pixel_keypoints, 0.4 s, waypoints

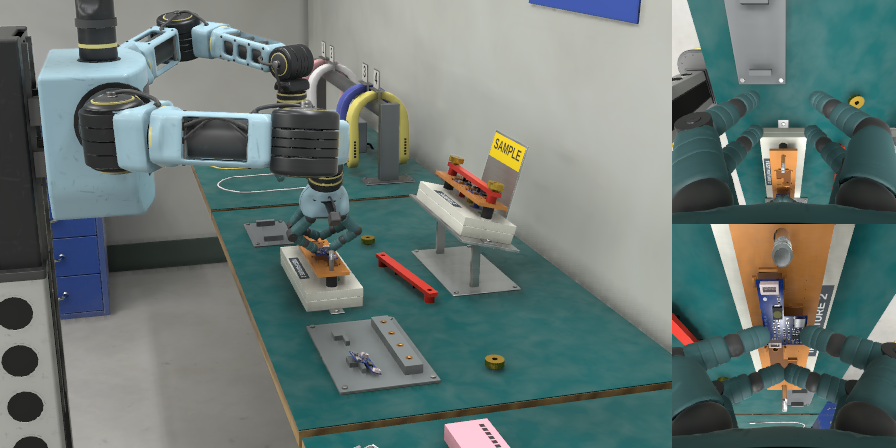R -26 44 1656, -6 84 53, -97 8 -23, 21, tips 19 -18 109, 19 20 109, -19 7 108, -19 -6 108. L -87 -106 1873, 0 95 31, 97 -7 22, 42, tips 19 29 131, 19 -29 131, -19 -29 131, -19 29 131. Base. Camera 1436, 0 -95 -31

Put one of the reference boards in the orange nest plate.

R489451501493536500478538502t500502499i500495497m500498499r500502499 L455334500472419500440422500t500500500i500499499m500499500r500501499 B500500500
